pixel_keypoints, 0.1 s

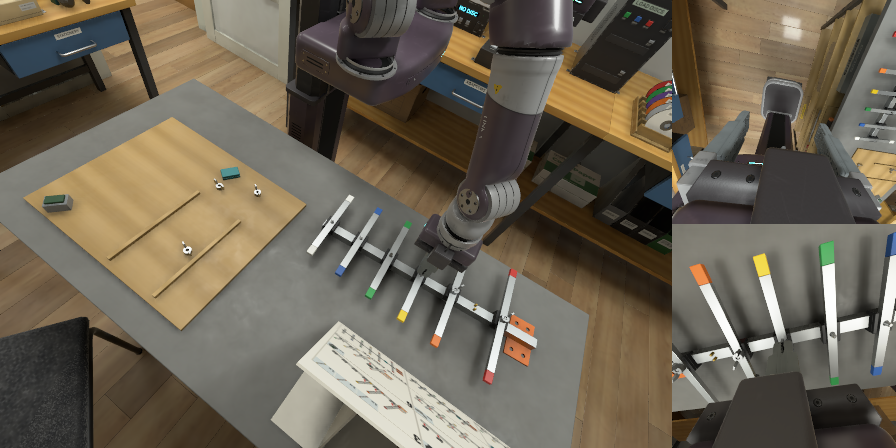R 180 87 630, -15 56 81, -83 -52 20, 2. L 429 -358 664, -16 56 81, -55 64 -54, 94. Base. Camera 593, 16 -56 -81

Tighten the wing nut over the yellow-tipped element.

R616515501592568499586558503 L747147500696259500707231500 B500500500
